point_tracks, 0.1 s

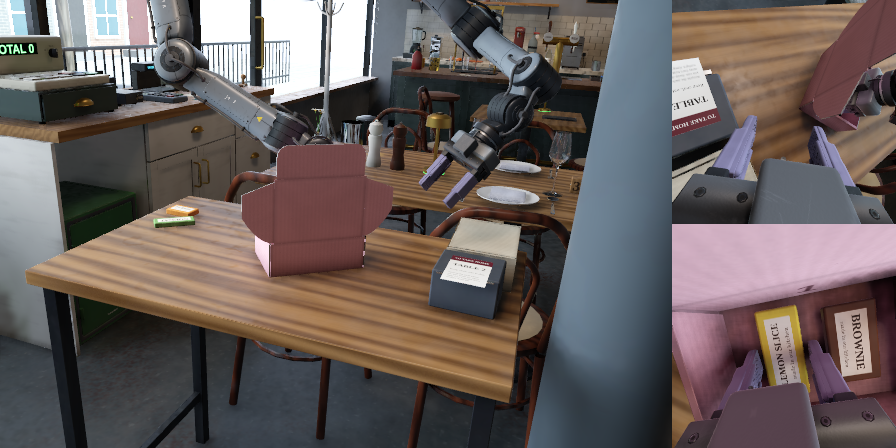R -27 56 1207, 4 100 9, -94 7 -32, 55. L 201 -64 1098, -67 74 4, -55 -53 64, 61. Camera 1305, 5 -94 -34
0: (319.9, 193.4, 1.196)
1: (338.6, 247.7, 1.219)
2: (305.6, 250.5, 1.195)
10: (478.7, 144.7, 1.094)
11: (423.7, 180.6, 1.124)
12: (451.5, 200.9, 1.072)

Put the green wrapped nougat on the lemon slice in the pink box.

0: (320.3, 181.0, 1.189)
1: (339.2, 235.8, 1.211)
2: (305.9, 238.4, 1.187)
